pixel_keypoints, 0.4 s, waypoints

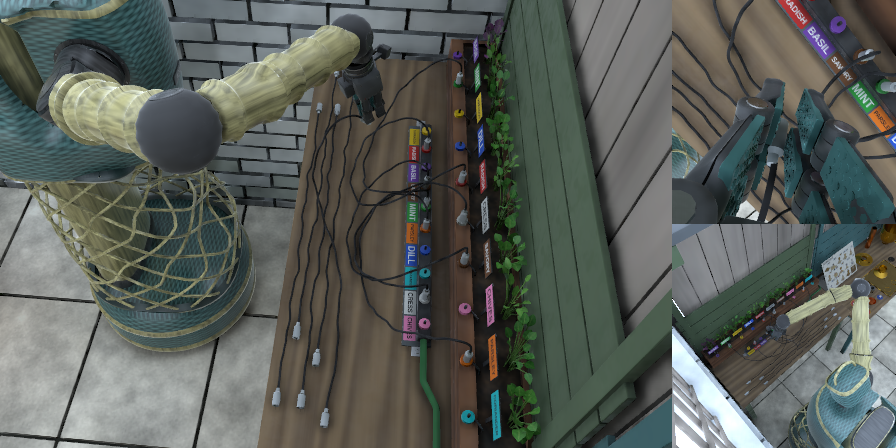R 79 -255 1406, 22 45 87, 47 73 -50, 13. Base. Camera 1246, 0 -57 -82

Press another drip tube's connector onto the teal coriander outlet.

R552304457549360455549371459 B500500500
